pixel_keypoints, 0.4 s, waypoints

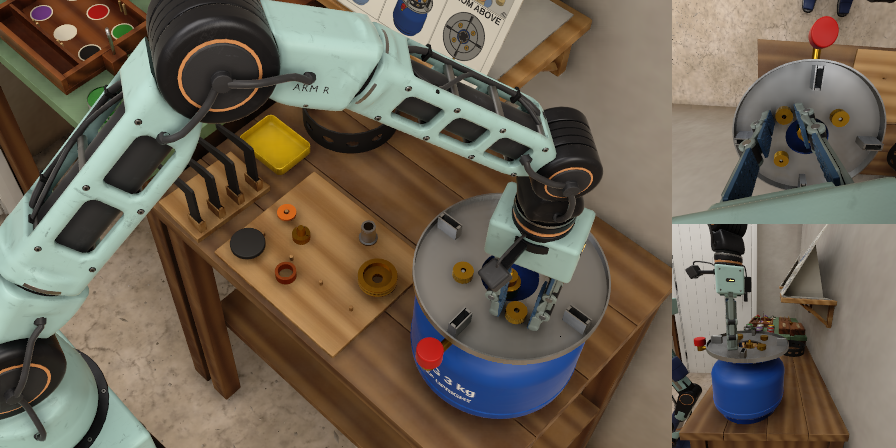R 214 96 1111, 2 57 82, -90 -35 27, 34. Camera 1214, -2 -57 -82

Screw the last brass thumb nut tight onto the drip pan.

R695536500699606513660634487
